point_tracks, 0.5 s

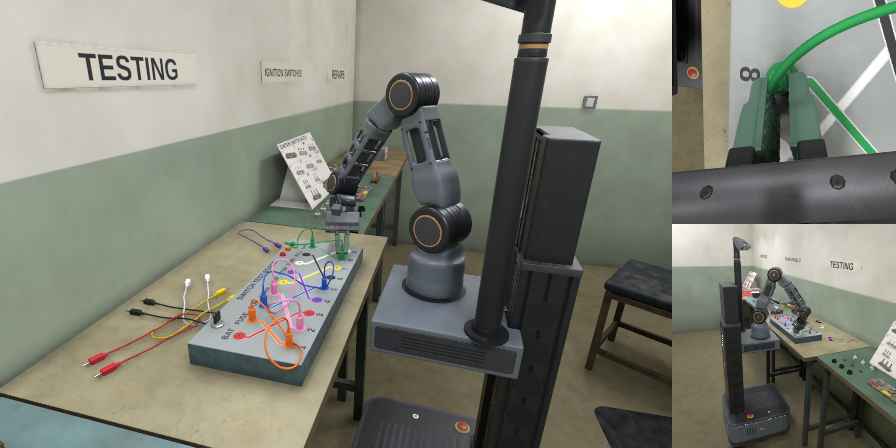R 17 71 1158, -2 99 -17, -100 -2 -1, 11. Base. Camera 532, 2 -94 -34
0: (341.5, 206.7, 1.178)
1: (346.4, 248.4, 1.158)
2: (335.4, 248.3, 1.157)
base: (0.000, 0.000, 0.000)

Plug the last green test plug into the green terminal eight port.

0: (341.5, 206.7, 1.178)
1: (349.6, 248.5, 1.158)
2: (332.3, 248.2, 1.157)
